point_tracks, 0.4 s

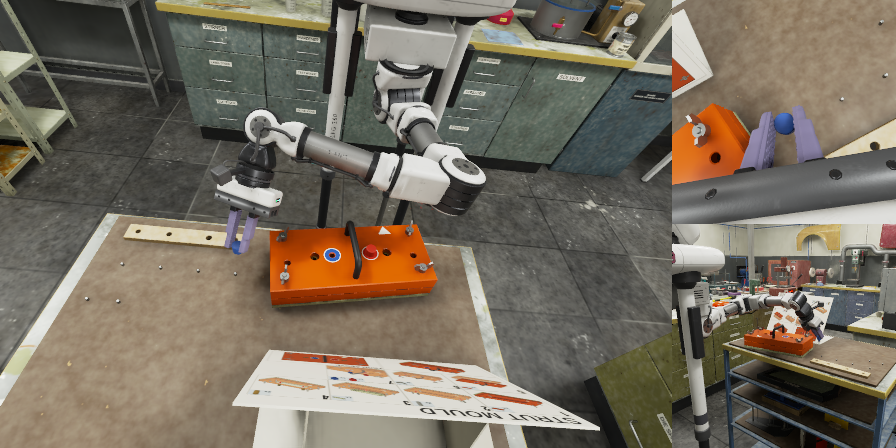R -190 38 641, -29 93 20, -94 -32 14, 20. Base. Camera 649, 10 -64 -76
0: (251.2, 182.9, 0.617)
1: (245.4, 246.0, 0.638)
2: (227.0, 239.2, 0.644)
base: (0.000, 0.000, 0.000)

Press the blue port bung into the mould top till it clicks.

0: (285.0, 178.4, 0.612)
1: (290.7, 241.5, 0.637)
2: (279.4, 241.5, 0.635)
